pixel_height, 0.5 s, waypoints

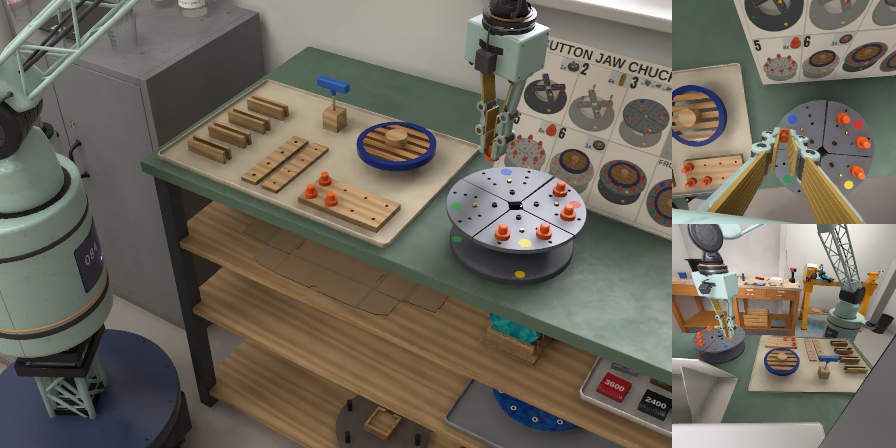R 265 859 1320, -2 100 0, 65 2 -76, 14. Base. Camera 1025, -2 62 78, 100 4 0

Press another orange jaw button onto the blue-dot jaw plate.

R530154148500500498486 B500500500
